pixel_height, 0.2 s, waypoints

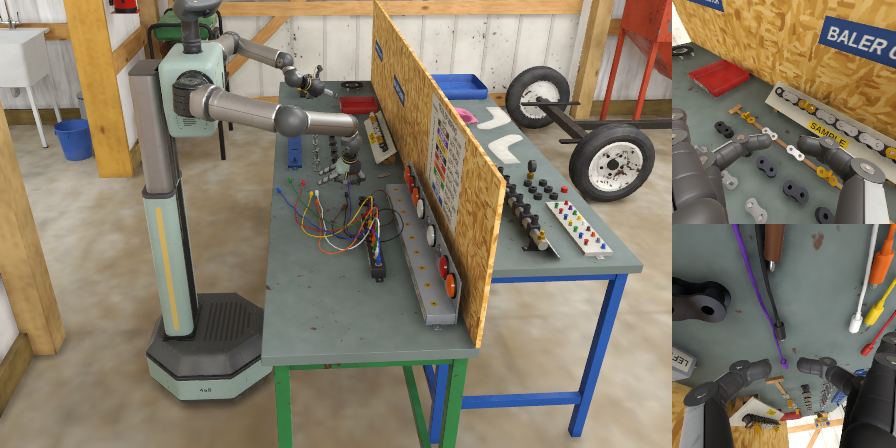R 46 996 2075, -5 89 46, -99 -9 6, 25, tips 0 -22 129, 23 103 129, 0 21 131, -23 103 129. L -12 830 2643, 70 47 54, 61 -1 -79, 25, tips 0 23 129, 23 -102 129, 0 -20 131, -23 -103 129. Base. Camera 1057, 0 49 87, 100 0 0

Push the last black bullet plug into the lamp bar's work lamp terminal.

R345187039500500500499t500500500i500500499m500500500r500500500 L331094227500500501501t500500500i500500500m500500500r500500500 B500500500
